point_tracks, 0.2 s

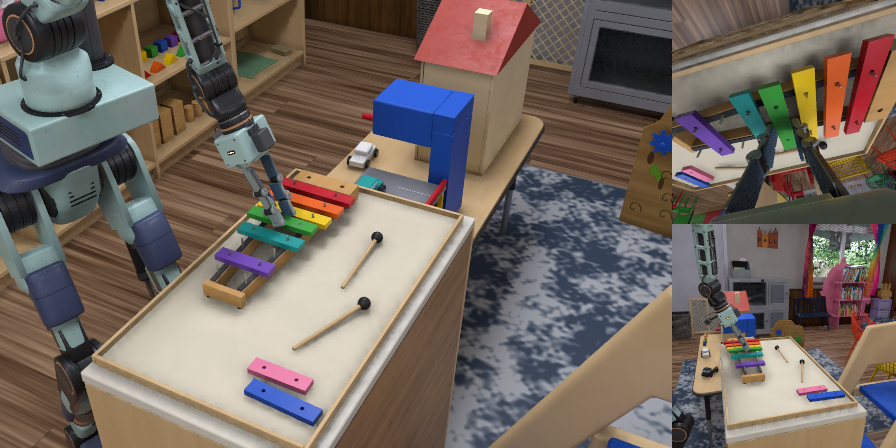R -106 -24 1435, 41 85 34, 46 -51 73, 27. Camera 888, 0 -81 -58
0: (252.3, 155.6, 1.394)
1: (273.6, 216.4, 1.418)
2: (286.0, 204.4, 1.452)

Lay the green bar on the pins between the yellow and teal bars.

0: (252.4, 157.9, 1.397)
1: (274.9, 217.4, 1.424)
2: (284.9, 207.6, 1.452)
